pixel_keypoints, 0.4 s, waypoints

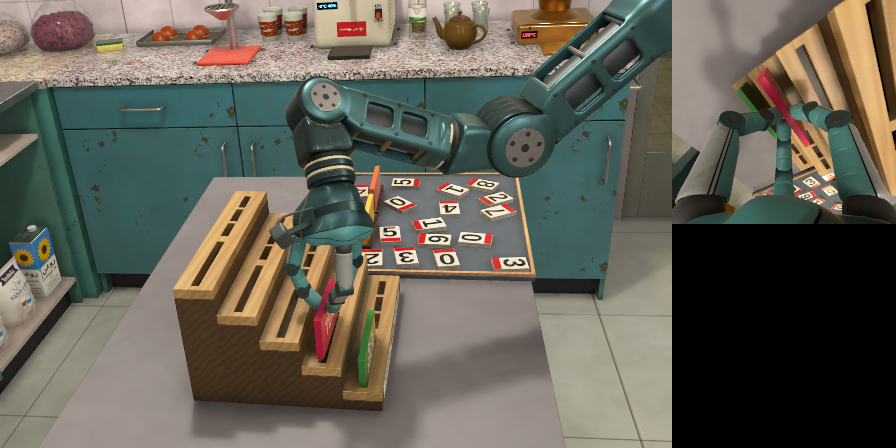R -8 97 951, -3 91 40, -34 -39 86, 7, tips 0 -10 150, 14 8 151, -8 5 149. Base. Camera 644, -6 -89 -46

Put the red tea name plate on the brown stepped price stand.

R497488505497621509492610502t500502499i490494495m506497497 B500500500
